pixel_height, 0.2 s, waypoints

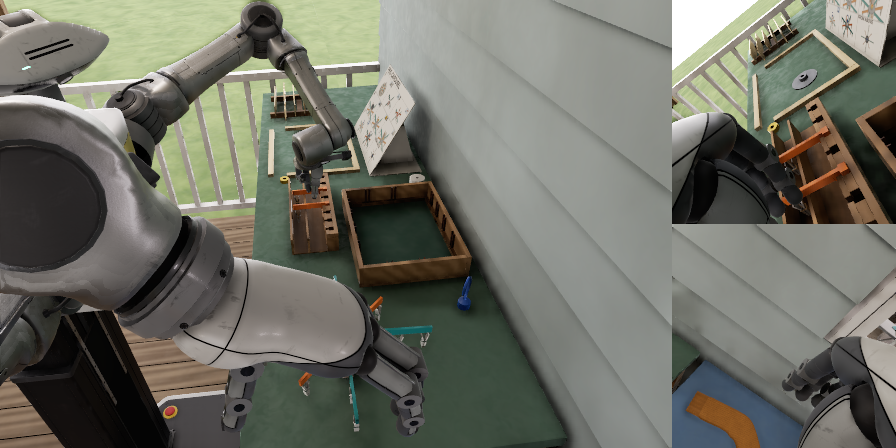R -27 305 196, 0 100 0, 100 0 10, 104, tips 9 -10 133, 25 112 135, 7 113 135, -11 113 131. L -90 672 1070, -2 100 6, 24 6 -97, 17, tips 16 -34 134, 26 -67 136, 7 -67 136, -11 -44 71. Base. Camera 852, -2 59 80, 100 4 0

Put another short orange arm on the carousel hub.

R316397546500500500500 L312186134501514500501t500500500m500500500r500500500 B500500500
